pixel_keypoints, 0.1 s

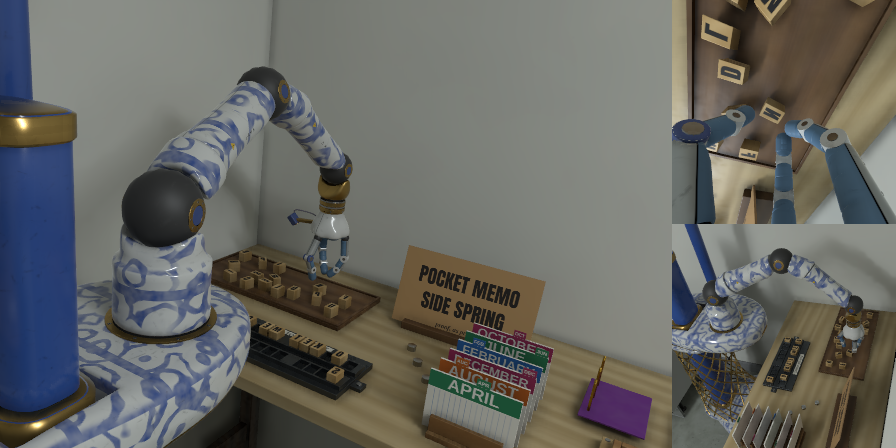R -24 110 1449, -10 95 31, 67 -16 72, 26, tips 0 -43 147, 8 5 146, -9 5 147. Base. Camera 611, 10 -95 -30

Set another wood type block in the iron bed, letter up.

R493506503483579505493573501t500499500i500500500m500500500 B500500500
